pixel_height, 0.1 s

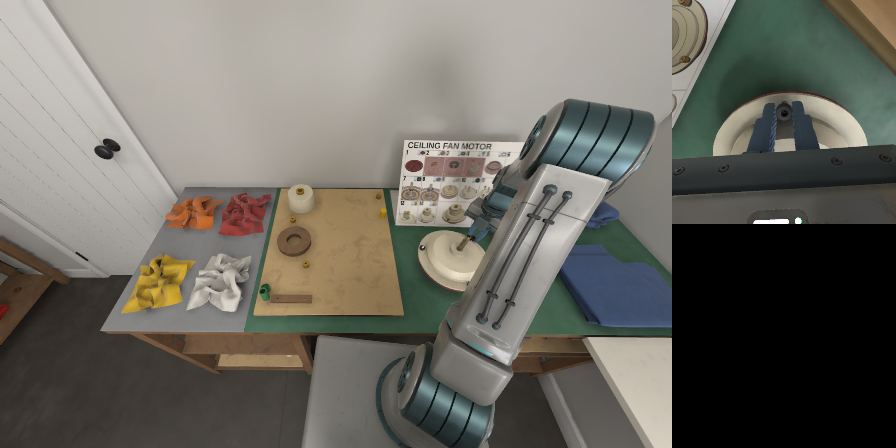R 442 632 476, 0 100 0, 64 0 -77, 16. Base. Camera 716, 0 77 64, 100 0 0

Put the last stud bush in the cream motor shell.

R473236081500500500497 B500500500
